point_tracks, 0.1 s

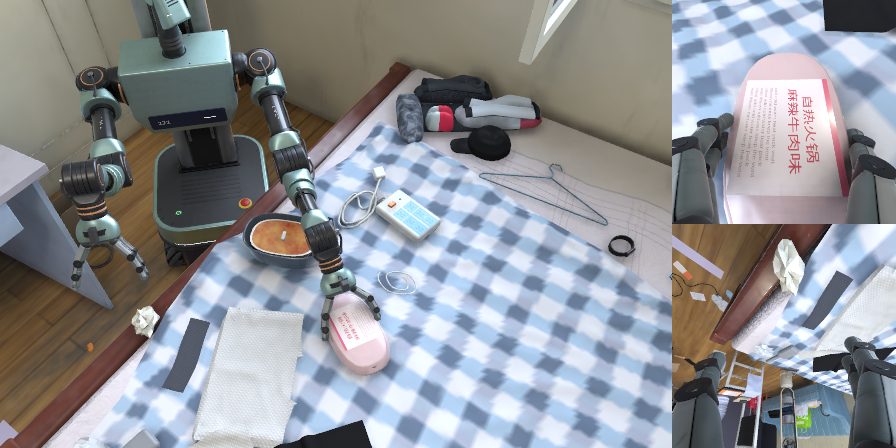R -507 119 1294, 10 92 37, 98 -15 10, 126, tips 0 -75 146, 12 74 147, -12 74 147. L 42 251 1453, 33 93 14, -92 36 -17, 125, tips 0 77 145, 12 -62 146, -12 -69 148. Camera 1309, -1 -63 -78
0: (96.0, 226.5, 1.250)
1: (76.0, 280.8, 1.287)
2: (142.5, 270.7, 1.302)
3: (0.000, -0.075, 0.146)
4: (0.012, 0.074, 0.147)
5: (-0.012, 0.074, 0.147)
10: (335.8, 279.0, 1.436)
11: (325.2, 333.9, 1.440)
12: (377.8, 311.6, 1.465)
13: (0.000, 0.077, 0.145)
14: (0.012, -0.062, 0.146)
15: (-0.012, -0.069, 0.148)

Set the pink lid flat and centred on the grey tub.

0: (96.1, 226.7, 1.250)
1: (76.0, 280.9, 1.287)
2: (142.6, 270.9, 1.302)
10: (336.0, 279.1, 1.436)
11: (328.7, 332.6, 1.443)
12: (375.6, 312.3, 1.464)
13: (0.000, 0.058, 0.151)
14: (0.012, -0.048, 0.148)
15: (-0.012, -0.061, 0.150)
